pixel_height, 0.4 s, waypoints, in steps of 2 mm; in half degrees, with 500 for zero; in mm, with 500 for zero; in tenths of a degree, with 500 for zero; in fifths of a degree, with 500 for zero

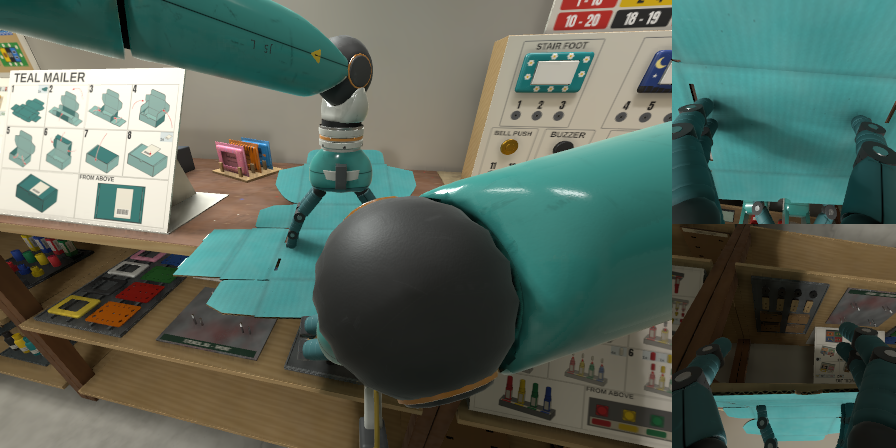R 32 270 194, 2 86 51, -100 1 3, 112, tips 0 -65 146, 12 64 147, -12 64 147. L 6 217 349, -1 100 1, 100 1 -1, 126, tips 0 80 143, 12 -78 144, -12 -78 144. Base. Head 3 29. Camera 1071, 0 48 88, 100 0 0

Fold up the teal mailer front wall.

R362342400500500500501t500500500i500500500m500500500 L339241423500500500500t500499501i500500500m500501500 B500500500
